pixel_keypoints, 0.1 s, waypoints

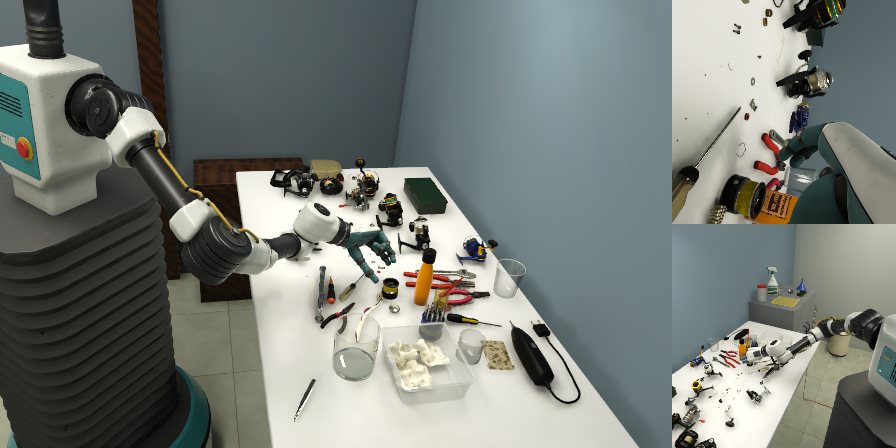R 111 107 1383, 62 78 6, 47 -43 77, 73, tips 15 2 125, 24 90 125, 6 91 125, -10 40 66, -21 39 60. Camera 877, 8 -85 -53

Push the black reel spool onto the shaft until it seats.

R516515500541585505553560497t500506500i500492500m500493500r500500500l500500500
